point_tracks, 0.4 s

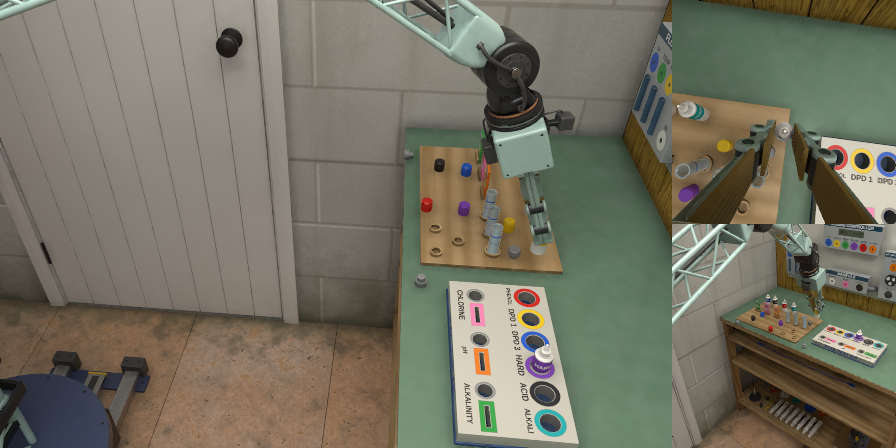R 371 4 1107, 36 73 58, -10 64 -76, 27. Camera 821, 0 -77 -64
0: (527.4, 173.5, 1.038)
1: (537.1, 216.9, 1.125)
2: (541.0, 233.5, 1.089)

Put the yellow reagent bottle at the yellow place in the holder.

0: (525.0, 205.4, 0.969)
1: (535.0, 250.2, 1.055)
2: (538.8, 267.5, 1.022)
